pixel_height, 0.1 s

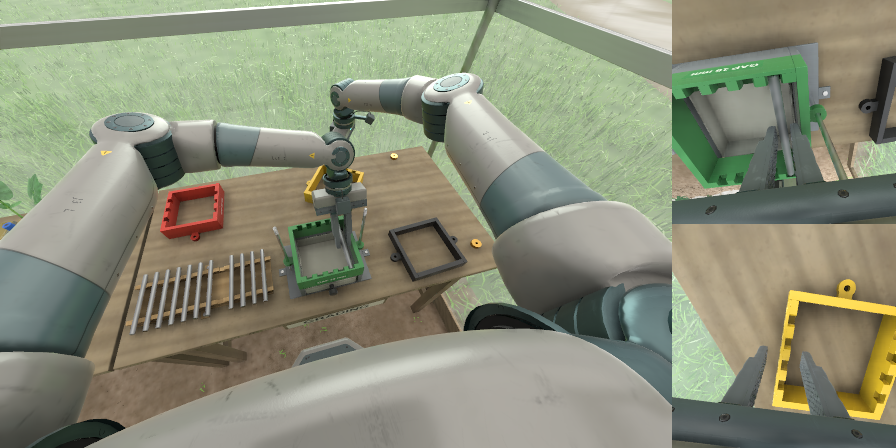R 25 588 691, 0 100 0, -33 0 -94, 46. L 20 555 320, 8 94 -33, 97 1 25, 19. Base. Camera 661, 0 82 57, 100 0 0

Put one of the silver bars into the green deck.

R341163073 L342239115500500500507 B500500500
